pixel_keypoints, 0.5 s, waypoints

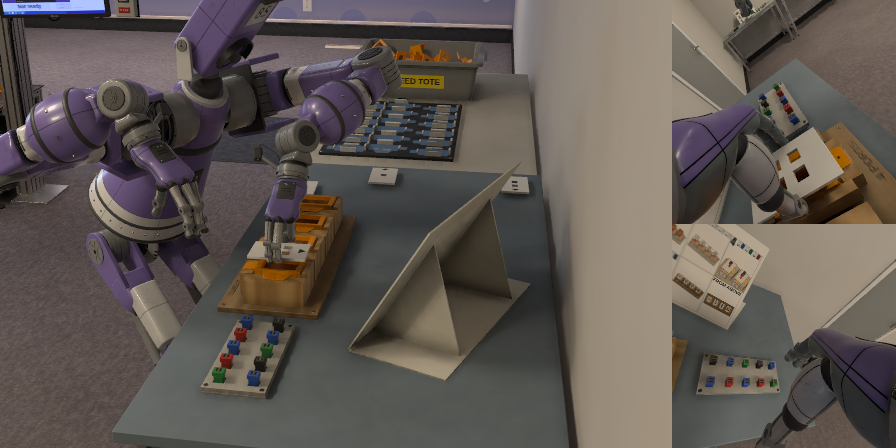R -271 -8 1544, 0 92 39, 76 25 -60, 96, tips 15 -12 123, 21 106 124, 4 106 125, -13 107 122. L -112 50 1767, -1 92 40, 17 -39 90, 66, tips 15 -3 125, 23 -84 126, 7 -84 125, -10 -42 56. Base. Camera 843, 0 -92 -39

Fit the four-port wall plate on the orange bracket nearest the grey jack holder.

R338392499321479500365504500t500500500i500500500m500500500r500500500 L443466505447539501439562508t500492501i501503500m500505499r500500500 B500500500
